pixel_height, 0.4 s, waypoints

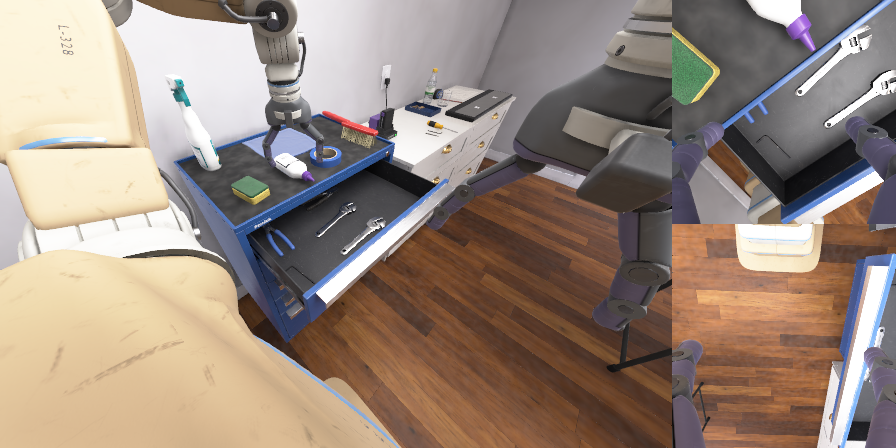R 163 170 126, 0 100 0, -70 0 72, 126, tips 0 -74 146, 0 74 147. L -99 278 502, -1 99 13, 99 -1 16, 99, tips 0 58 146, 0 -57 147. Camera 550, 0 71 71, 100 0 0

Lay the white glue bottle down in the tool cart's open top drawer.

R509256380 L288144247508453498501t500500499i500500499
